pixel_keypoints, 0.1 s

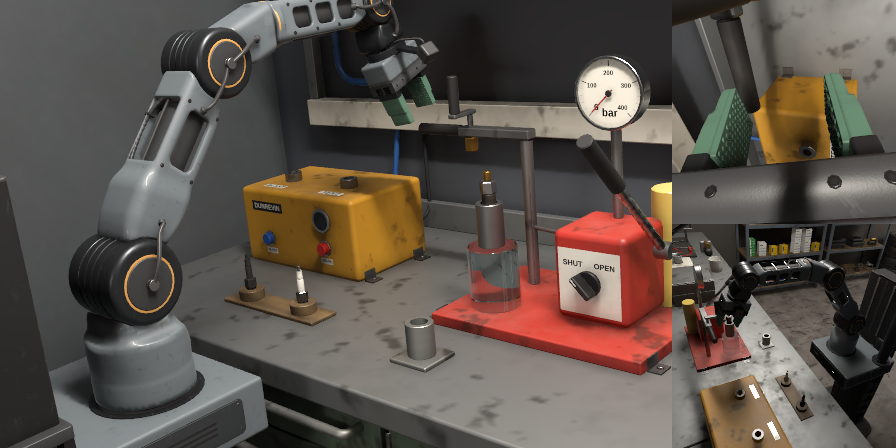R 131 -197 1529, 44 83 34, -59 56 -59, 56. Camera 561, -11 -96 -27

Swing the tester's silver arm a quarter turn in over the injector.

R551234525594308522569341526
